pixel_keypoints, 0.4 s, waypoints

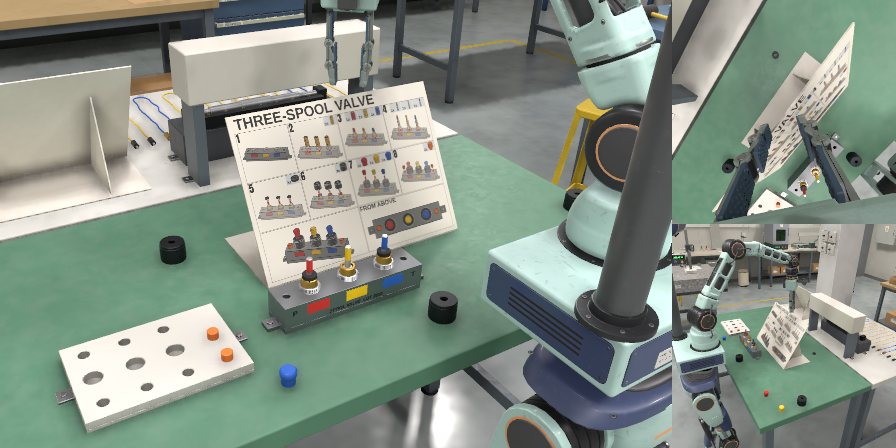R 23 -274 1241, -2 83 56, 99 9 -11, 42. Base. Camera 695, 2 -86 -50

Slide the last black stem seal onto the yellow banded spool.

R521174574505265571534271564 B500500500
